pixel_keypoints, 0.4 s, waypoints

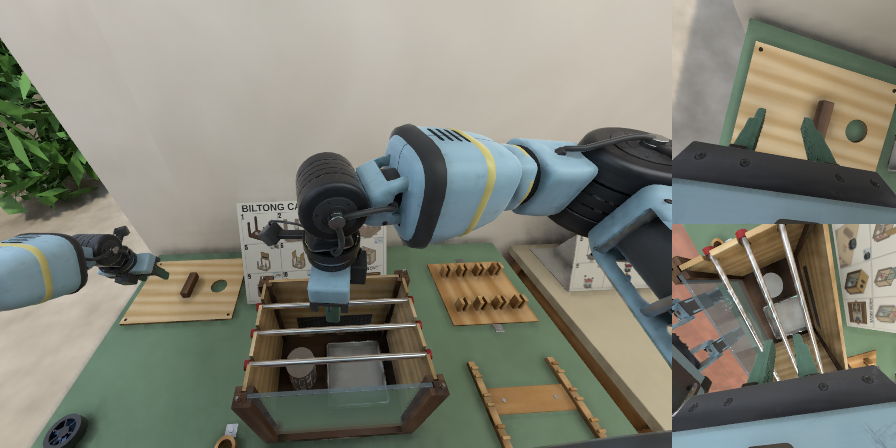R -3 129 390, 1 76 65, 7 -65 76, 26. L -527 151 711, -4 46 89, 99 -7 8, 50. Base. Head -6 40. Camera 659, 0 -76 -65

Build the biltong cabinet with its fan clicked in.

R497543495497640496499601496 L289556496331575497306578497 B523516473 E500501
